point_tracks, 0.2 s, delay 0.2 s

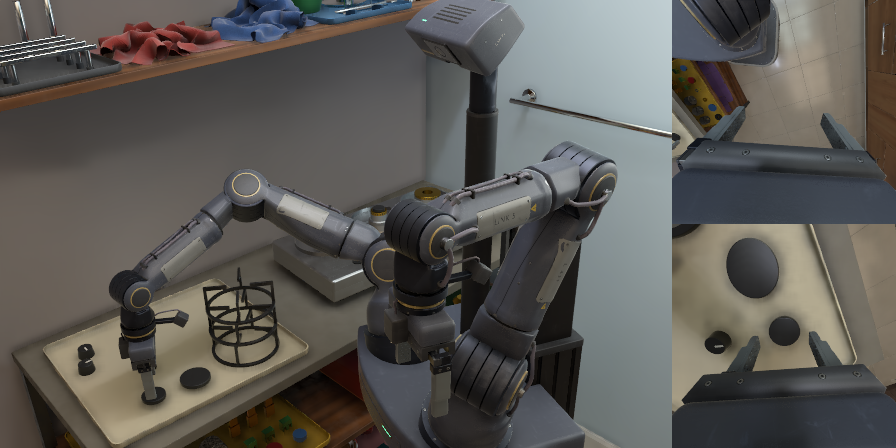R -391 332 1492, 5 90 44, 25 41 -88, 71. L 114 210 958, 5 90 44, 30 40 -86, 110. Base. Camera 1781, -5 -90 -44
0: (139.4, 333.2, 1.440)
1: (148.9, 367.7, 1.532)
2: (149.6, 393.9, 1.452)
10: (419.4, 302.6, 0.906)
11: (440.1, 408.0, 0.902)
12: (401.0, 351.0, 1.015)
base: (0.000, 0.000, 0.000)

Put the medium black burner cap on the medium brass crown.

0: (140.6, 332.7, 1.440)
1: (150.0, 367.1, 1.533)
2: (150.7, 393.3, 1.453)
10: (419.6, 302.7, 0.906)
11: (440.3, 408.2, 0.902)
12: (401.1, 351.2, 1.014)
